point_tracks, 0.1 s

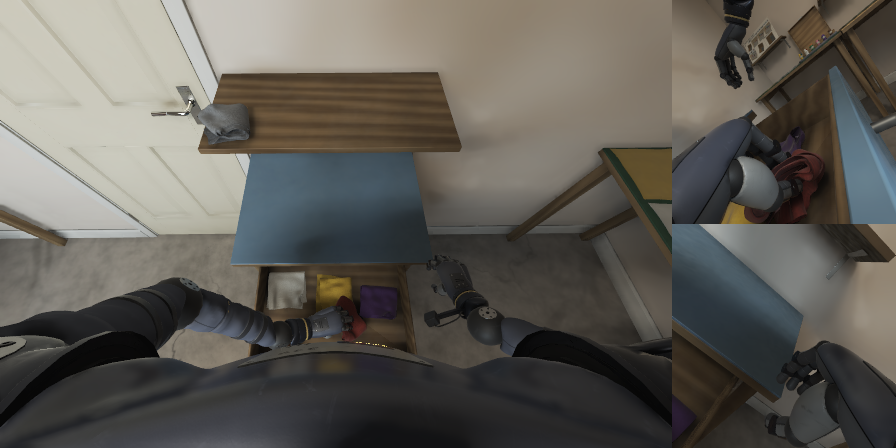R 275 150 735, -2 23 97, -9 -97 23, 36, tips 15 21 125, 21 73 125, 4 72 125, -13 73 122, -28 75 109. L 33 320 816, 51 28 82, -82 45 36, 8, tips 19 -31 126, 23 -55 127, 4 -54 126, -13 -49 122, -27 -49 109. Base. Head 0 62. Camera 1601, 0 -47 -88
0: (451.8, 274.1, 0.618)
1: (434.0, 286.2, 0.728)
2: (430.6, 265.9, 0.741)
3: (0.015, 0.021, 0.125)
4: (0.021, 0.073, 0.125)
5: (0.004, 0.072, 0.125)
6: (-0.013, 0.073, 0.122)
7: (-0.028, 0.075, 0.109)
10: (325.0, 326.9, 0.718)
11: (341.8, 326.3, 0.821)
12: (349.3, 323.6, 0.811)
13: (0.019, -0.031, 0.126)
14: (0.023, -0.055, 0.127)
15: (0.004, -0.054, 0.126)
16: (-0.013, -0.049, 0.122)
17: (-0.027, -0.049, 0.109)
base: (0.000, 0.000, 0.000)
head: (-0.002, 1.080)

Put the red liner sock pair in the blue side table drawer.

0: (451.7, 274.2, 0.618)
1: (434.0, 286.3, 0.728)
2: (430.5, 265.8, 0.742)
3: (0.015, 0.021, 0.124)
4: (0.021, 0.073, 0.126)
6: (-0.013, 0.072, 0.122)
10: (324.7, 329.3, 0.720)
11: (341.7, 328.7, 0.822)
12: (347.1, 326.8, 0.815)
13: (0.016, -0.052, 0.119)
14: (0.020, -0.043, 0.122)
15: (0.005, -0.048, 0.123)
16: (-0.012, -0.048, 0.121)
